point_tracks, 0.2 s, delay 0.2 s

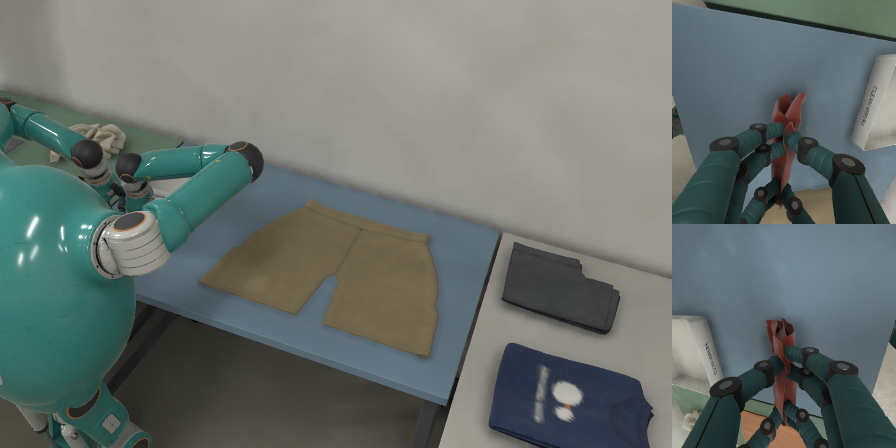R -502 0 1898, -6 57 82, -35 76 -55, 0, tips 0 -8 146, 12 8 146, -12 6 148. L -580 -23 1919, 10 63 77, 36 -75 56, 0, tips 0 11 144, 12 -7 145, -12 -3 146. Base. Camera 2093, 9 -80 -60
0: (138.1, 195.8, 1.799)
1: (147.5, 220.1, 1.903)
2: (143.8, 225.8, 1.892)
3: (0.000, -0.008, 0.146)
4: (0.012, 0.008, 0.146)
5: (-0.012, 0.006, 0.148)
10: (103.0, 184.5, 1.827)
11: (120.7, 211.8, 1.925)
12: (116.8, 217.3, 1.914)
13: (0.000, 0.011, 0.144)
14: (0.012, -0.007, 0.145)
15: (-0.012, -0.003, 0.146)
base: (0.000, 0.000, 0.000)

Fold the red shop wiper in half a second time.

0: (138.7, 184.6, 1.793)
1: (148.1, 209.9, 1.897)
2: (144.3, 215.5, 1.885)
3: (0.000, 0.007, 0.138)
4: (0.012, 0.000, 0.142)
5: (-0.012, -0.007, 0.141)
10: (104.2, 173.3, 1.821)
11: (121.6, 201.1, 1.919)
12: (117.6, 206.6, 1.908)
13: (0.000, 0.001, 0.140)
14: (0.012, -0.001, 0.143)
15: (-0.012, 0.005, 0.142)
